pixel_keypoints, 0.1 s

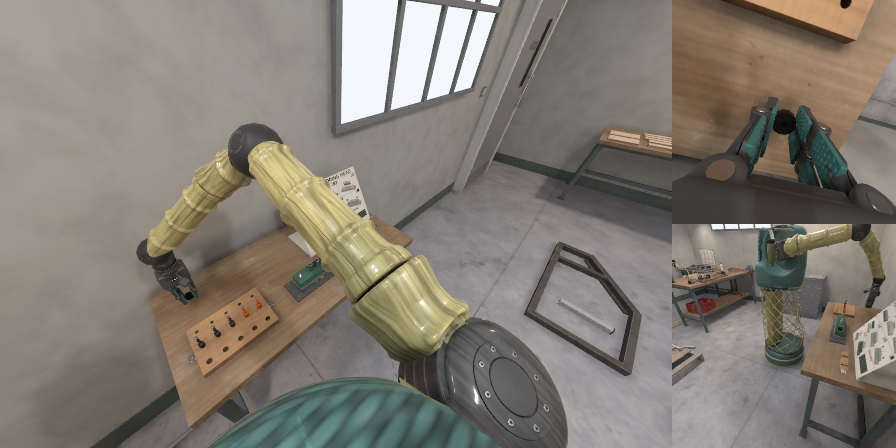R -543 257 822, 0 76 64, -74 43 -51, 25. Base. Camera 1607, 0 -77 -64

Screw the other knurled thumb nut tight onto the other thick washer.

R345567494362594488357600499 B500500500
